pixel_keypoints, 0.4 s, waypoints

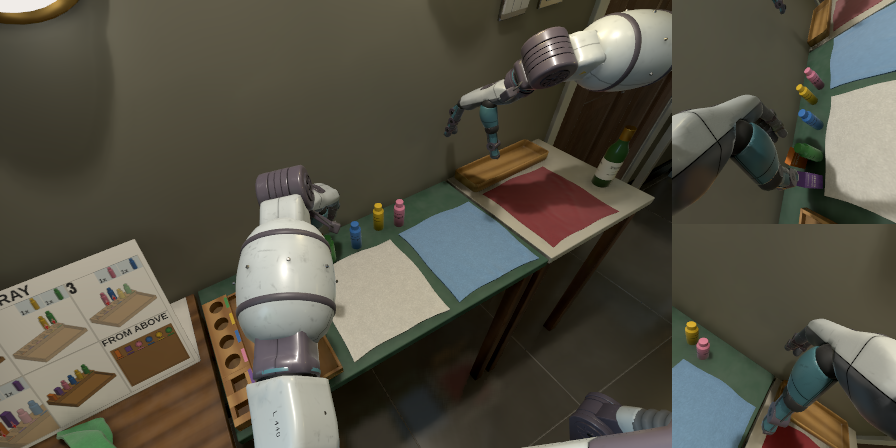R 346 -213 876, 10 70 70, -54 -56 63, 119, tips 21 -14 152, 30 130 154, 6 130 155. L -41 12 830, -10 62 78, -43 68 -60, 62, tips 22 -17 153, 30 -99 155, 6 -100 154. Base. Camera 718, -10 -70 -70

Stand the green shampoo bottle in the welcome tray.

R643307500i500500500m500500500 L495452508479520508500485509t500500500i500500500m500500500 B500500500
